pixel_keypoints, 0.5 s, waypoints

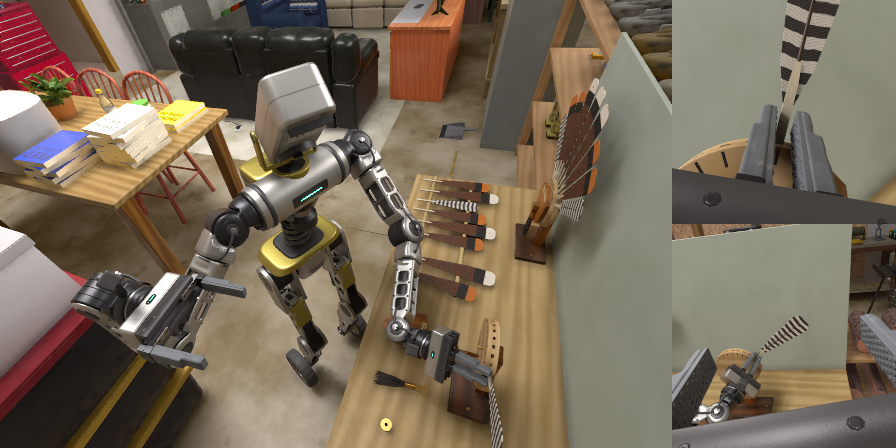R -172 147 483, 97 15 -19, -24 63 -74, 110. L 313 321 690, 71 22 -66, -14 97 17, 13. Base. Camera 1015, -10 -70 -71

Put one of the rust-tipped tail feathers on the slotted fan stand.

R314622500 L590681503639732505643711505 B500500500
